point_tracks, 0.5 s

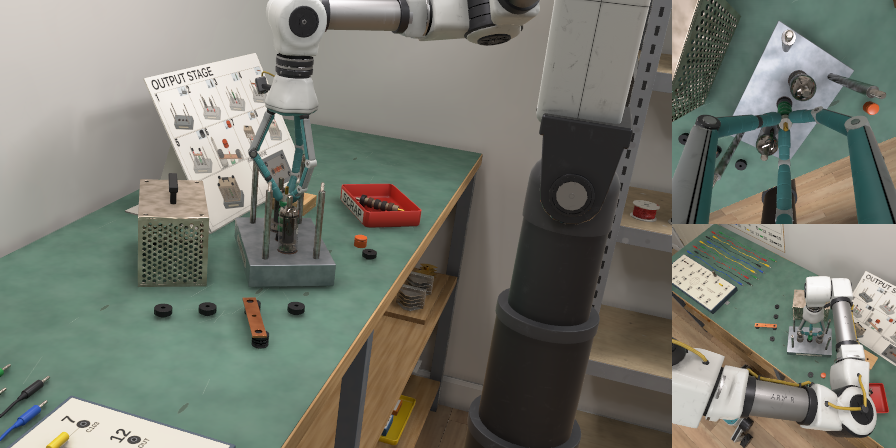R -85 -48 1328, -9 93 36, 97 0 24, 11, tips 0 -10 197, 11 7 198, -10 7 198. Base. Camera 560, 9 -93 -36
0: (289.3, 124.6, 1.285)
1: (275.4, 194.2, 1.324)
2: (293.4, 194.3, 1.331)
3: (0.000, -0.010, 0.197)
4: (0.011, 0.007, 0.198)
5: (-0.010, 0.007, 0.198)
base: (0.000, 0.000, 0.000)

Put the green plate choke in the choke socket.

0: (289.5, 117.1, 1.281)
1: (273.0, 187.3, 1.319)
2: (296.3, 187.3, 1.329)
3: (0.000, -0.015, 0.198)
4: (0.016, 0.009, 0.198)
5: (-0.015, 0.010, 0.198)
